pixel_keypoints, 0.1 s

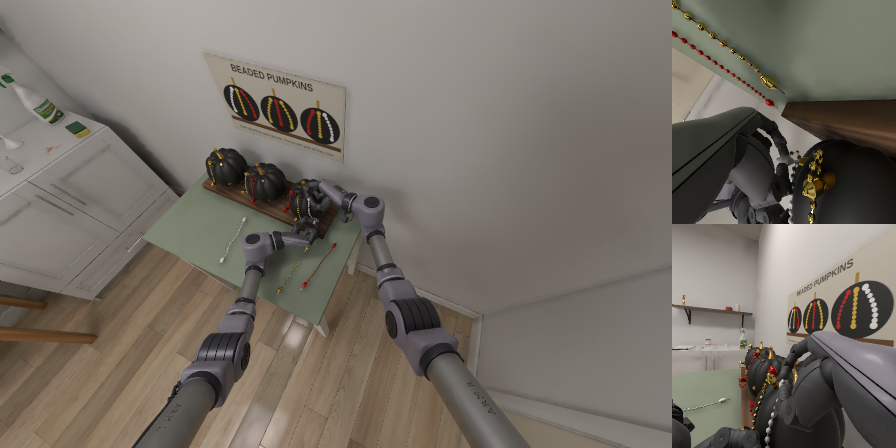R -92 -81 749, -77 26 59, -37 -93 -7, 0, tips 15 36 108, 22 58 110, 5 45 63, -12 43 56, -28 40 50. L -72 -12 798, 58 -77 26, -74 -63 -23, 0, tips 13 -36 108, 22 -55 110, 5 -45 63, -12 -43 56, -28 -41 51. Base. Head 0 60. Camera 1592, 0 -50 -87

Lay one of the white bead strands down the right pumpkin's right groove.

R499443499473467499471458499t503515492i499486492m500500500r500500500l500500500 L458533500477490500481495500t505486493i499514491m500500500r500500500l500500500 B500500500
